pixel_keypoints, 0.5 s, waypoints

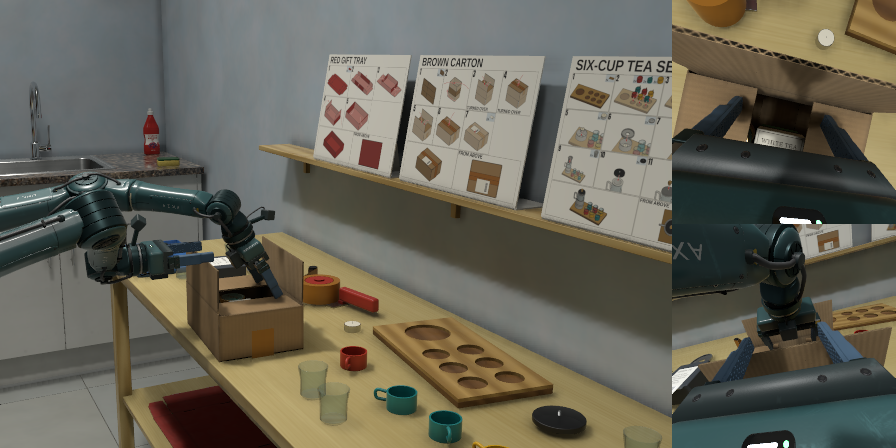R -287 59 1660, 91 -10 40, 41 20 -89, 90. L -155 135 1737, 41 82 40, 43 22 -88, 110. Base. Camera 616, 1 -98 -21

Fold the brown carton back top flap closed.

R337549513384547515398566516 L407519501442597499422572502 B500500500
